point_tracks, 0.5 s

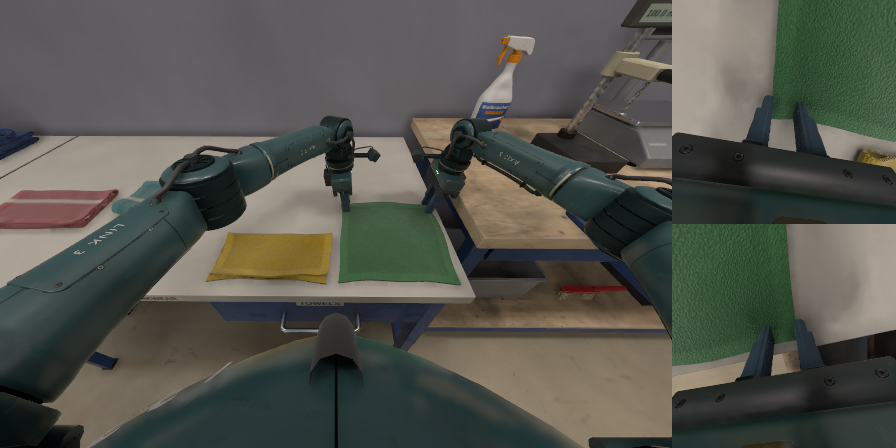R 260 -53 635, -15 68 72, 3 -72 69, 25. L 29 -57 639, 14 69 71, -3 72 -70, 24. Base. Head 0 46. Camera 1253, 0 -70 -72
0: (448.4, 167.8, 0.549)
1: (428.9, 209.6, 0.619)
2: (424.9, 199.0, 0.651)
10: (340.0, 166.3, 0.554)
11: (345.3, 208.2, 0.623)
12: (345.3, 198.0, 0.654)
base: (0.000, 0.000, 0.000)
head: (0.001, 0.798)

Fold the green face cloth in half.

0: (448.6, 170.4, 0.550)
1: (428.4, 210.2, 0.625)
2: (425.6, 202.9, 0.646)
10: (340.1, 168.8, 0.555)
11: (345.2, 208.9, 0.628)
12: (345.2, 201.9, 0.650)
head: (-0.001, 0.798)
